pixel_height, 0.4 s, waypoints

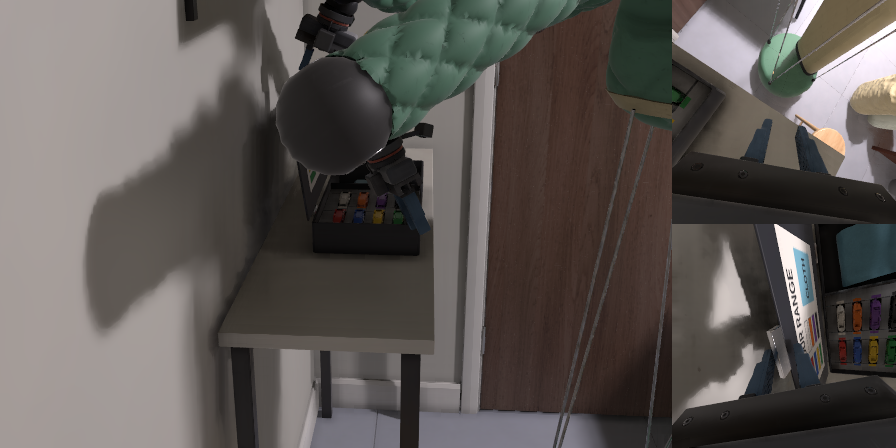R -59 312 1620, -39 92 5, 91 39 -10, 27. L 129 488 1282, 41 91 -5, 25 -16 -96, 34. Base. Camera 593, -1 35 94, 100 2 0

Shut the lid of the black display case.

R343084277501500510499 L417222106 B500500500
